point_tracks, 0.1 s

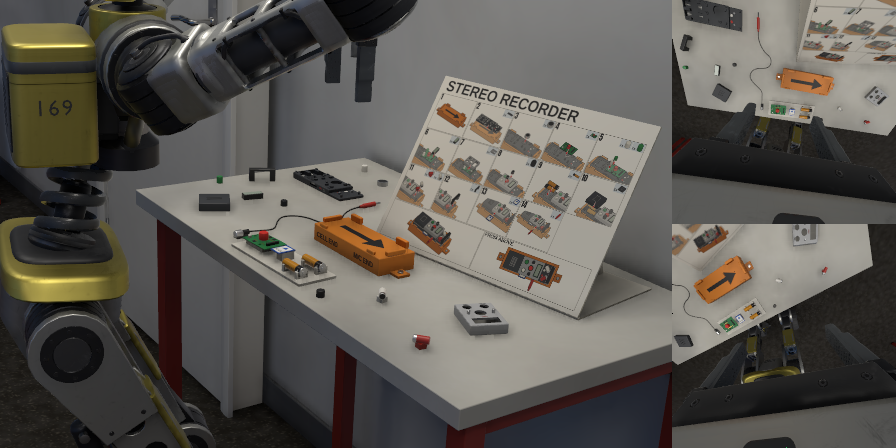R 15 -189 1419, -4 94 33, 33 33 -89, 110. L 12 -287 1694, -4 94 33, 50 30 -81, 76. Base. Camera 615, 4 -94 -33
0: (350.7, -8.7, 1.379)
1: (330.6, 72.5, 1.476)
2: (363.6, 92.6, 1.361)
10: (346.1, -32.8, 1.654)
11: (358.3, 49.0, 1.655)
12: (327.7, 39.0, 1.732)
base: (0.000, 0.000, 0.000)

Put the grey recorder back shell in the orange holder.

0: (350.7, -8.8, 1.379)
1: (330.6, 72.5, 1.476)
2: (363.5, 92.6, 1.361)
10: (343.7, -17.3, 1.689)
11: (359.6, 62.5, 1.694)
12: (322.1, 52.7, 1.763)
